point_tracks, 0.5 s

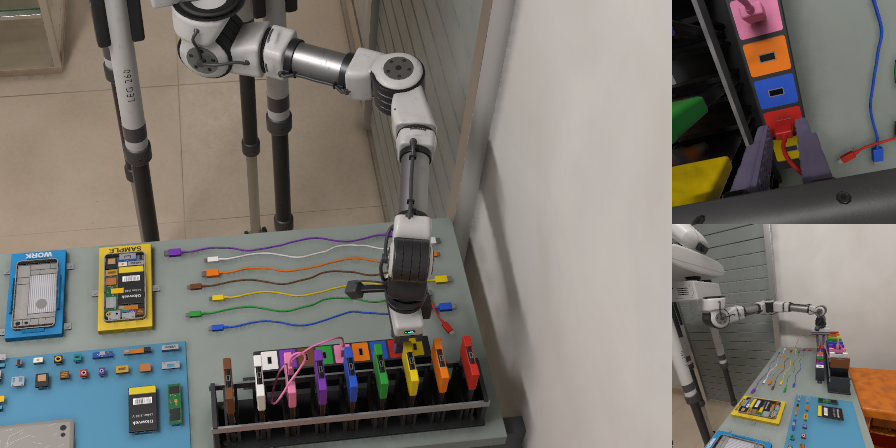R 109 200 1820, -4 64 77, -13 -77 63, 23. Base. Camera 1624, 3 -64 -77
0: (403.7, 298.0, 1.728)
1: (399.7, 348.7, 1.806)
2: (395.6, 328.1, 1.833)
base: (0.000, 0.000, 0.000)

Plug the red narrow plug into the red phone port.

0: (394.8, 262.2, 1.680)
1: (389.7, 317.5, 1.755)
2: (390.2, 299.4, 1.781)
